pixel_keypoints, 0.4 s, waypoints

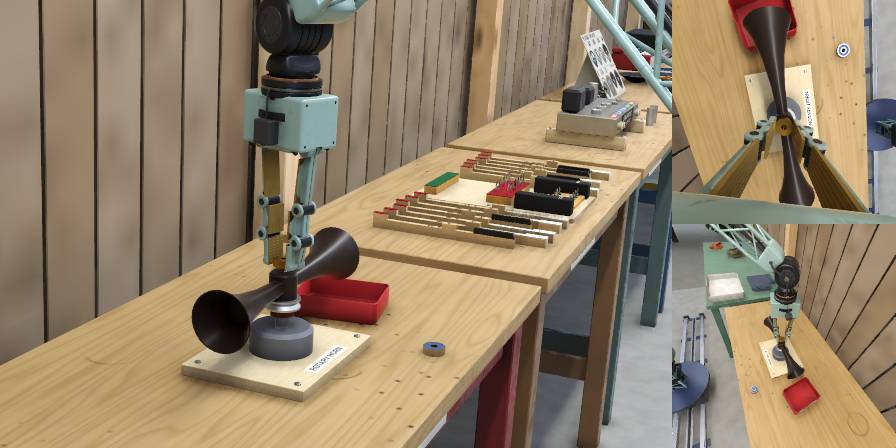R -78 40 1693, -5 97 25, 76 21 -62, 32. Camera 1514, 5 -97 -26

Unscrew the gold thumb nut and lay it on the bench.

R452422500436537491461540509
